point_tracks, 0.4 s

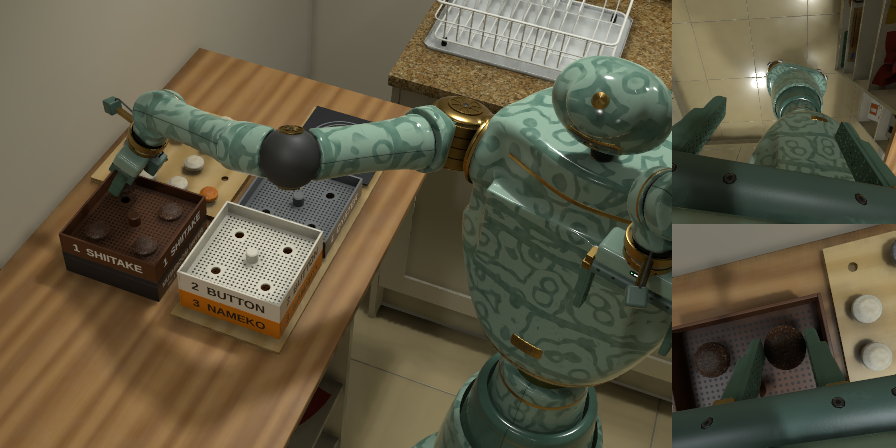R -386 -79 1759, -46 50 74, 37 -65 67, 40. L 368 123 1243, -5 70 71, -78 -46 41, 110. Base. Camera 1327, 5 -71 -71
0: (143.0, 142.5, 1.671)
1: (113.5, 189.9, 1.739)
2: (130.7, 169.2, 1.779)
10: (647.9, 255.6, 1.158)
11: (577.2, 294.1, 1.269)
12: (669.2, 345.4, 1.216)
base: (0.000, 0.000, 0.000)

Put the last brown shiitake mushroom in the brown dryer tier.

0: (143.7, 145.8, 1.675)
1: (114.4, 192.7, 1.744)
2: (131.0, 172.7, 1.783)
10: (648.1, 255.6, 1.158)
11: (577.3, 294.1, 1.269)
12: (669.3, 345.4, 1.216)
base: (0.000, 0.000, 0.001)
